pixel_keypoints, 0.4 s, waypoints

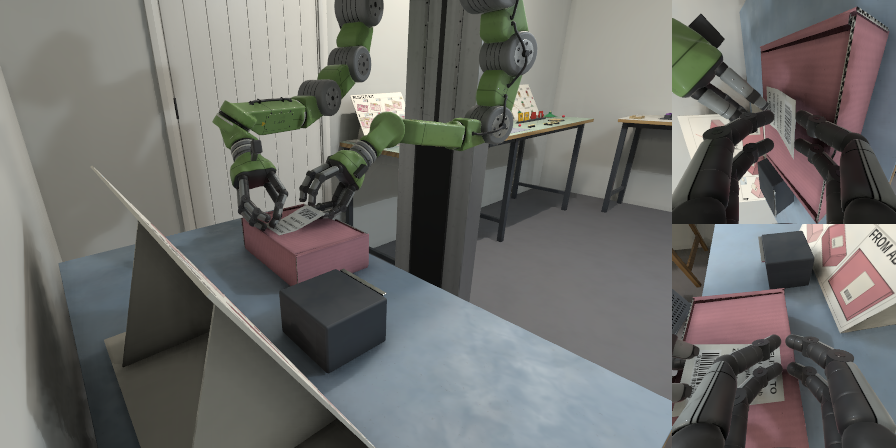R -136 -11 771, 36 87 -32, -87 19 -46, 4, tips 18 -10 147, 18 10 146, -18 11 147, -18 -10 146. L -48 -42 831, -67 71 -22, 49 64 59, 22, tips 20 19 145, 18 -19 146, -18 -19 146, -18 20 148. Base. Camera 1169, -2 -93 -36

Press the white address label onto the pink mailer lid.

R415418501439489502426493499t500500499i500500500m500502500r500500500 L513415501481478499473461503t495496502i500500500m500501500r500500499 B500500500
